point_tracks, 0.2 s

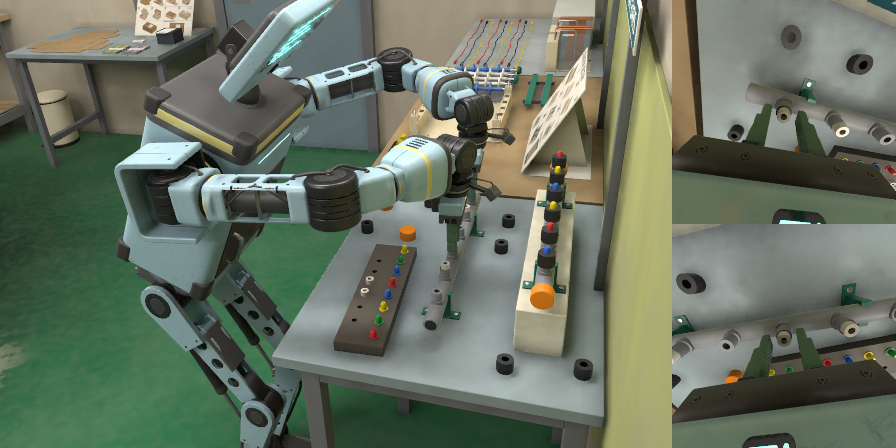R 257 37 1413, 8 87 49, -28 49 -82, 34. L 341 -87 1618, 8 86 50, -28 50 -82, 34. Base. Camera 855, -8 -87 -49
0: (452.7, 191.1, 1.354)
1: (453.9, 233.8, 1.435)
2: (450.7, 246.5, 1.390)
10: (471.9, 143.9, 1.559)
11: (469.7, 193.2, 1.596)
12: (472.0, 183.4, 1.640)
base: (0.000, 0.000, 0.000)

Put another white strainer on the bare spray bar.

0: (452.0, 188.1, 1.350)
1: (453.2, 231.0, 1.431)
2: (449.9, 243.7, 1.386)
10: (471.7, 141.4, 1.554)
11: (469.5, 190.9, 1.591)
12: (471.8, 181.1, 1.636)
